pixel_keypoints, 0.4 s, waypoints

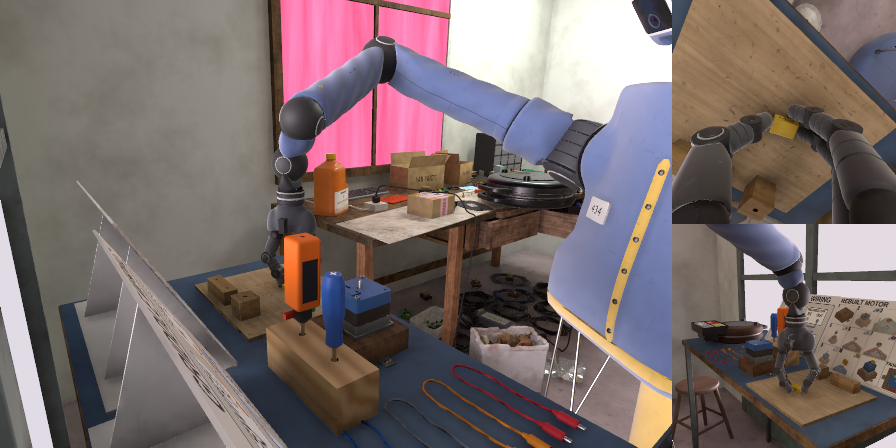R -98 126 957, 0 97 26, 94 9 -32, 25, tips 0 -27 177, 15 14 178, -15 29 178. Base. Camera 401, 0 -97 -26

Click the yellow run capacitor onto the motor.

R456505500451580497461582503t500505499i500495499m500496499 B500500500
